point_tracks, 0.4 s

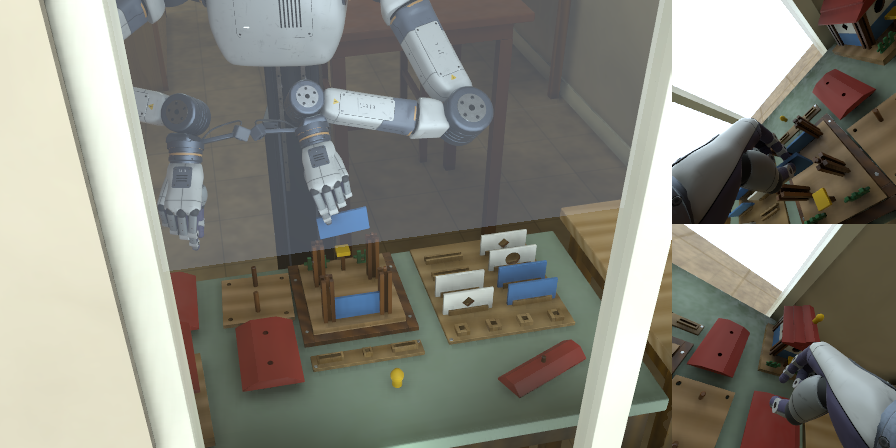R -253 24 1488, 4 82 58, -7 58 -81, 11, tips 15 28 125, 15 65 125, 6 43 74, -10 40 66, -21 39 59. L -15 -17 1571, 23 81 53, -14 -51 85, 0, tips 18 -40 123, 17 -58 125, 6 -44 75, -10 -40 66, -21 -39 59. Base. Camera 1066, -4 -82 -57
0: (186.9, 180.7, 1.419)
1: (198.1, 231.4, 1.500)
2: (194.6, 241.5, 1.475)
3: (0.015, 0.028, 0.125)
4: (0.015, 0.065, 0.125)
5: (0.006, 0.043, 0.074)
6: (-0.010, 0.040, 0.066)
7: (-0.021, 0.039, 0.059)
10: (311.8, 161.0, 1.507)
11: (326.2, 211.7, 1.579)
12: (327.7, 217.0, 1.562)
13: (0.018, -0.040, 0.123)
14: (0.017, -0.058, 0.125)
15: (0.006, -0.044, 0.075)
16: (-0.010, -0.040, 0.066)
17: (-0.021, -0.039, 0.059)
base: (0.000, 0.000, 0.000)

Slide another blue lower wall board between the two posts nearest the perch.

0: (186.9, 180.8, 1.419)
1: (198.1, 231.5, 1.500)
2: (194.6, 241.6, 1.475)
5: (0.006, 0.043, 0.073)
10: (311.6, 166.0, 1.513)
11: (326.5, 216.1, 1.585)
12: (328.0, 221.4, 1.568)
13: (0.018, -0.045, 0.122)
14: (0.018, -0.053, 0.123)
16: (-0.010, -0.040, 0.067)
